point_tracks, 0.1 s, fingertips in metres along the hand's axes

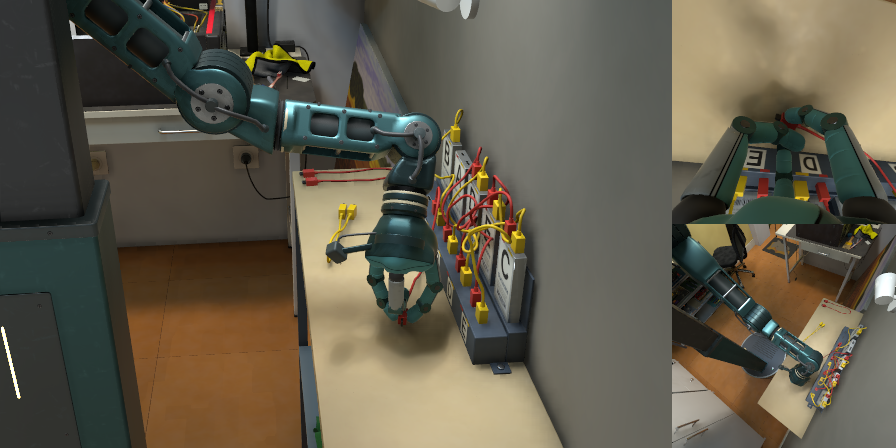R 90 126 1148, 2 87 50, 24 -49 84, 11, tips 0 15 120, 9 5 150, -13 8 151. Base. Camera 688, 0 -88 -48
0: (401.2, 239.9, 1.088)
1: (397.7, 320.6, 1.135)
2: (401.6, 307.8, 1.161)
3 thumb: (0.000, 0.015, 0.120)
4 index: (0.009, 0.005, 0.150)
5 middle: (-0.013, 0.008, 0.151)
base: (0.000, 0.000, 0.000)

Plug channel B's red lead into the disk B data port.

0: (392.4, 227.7, 1.071)
1: (396.5, 305.0, 1.129)
2: (400.2, 291.6, 1.151)
3 thumb: (0.000, 0.015, 0.119)
4 index: (-0.012, -0.007, 0.134)
5 middle: (0.008, -0.005, 0.137)
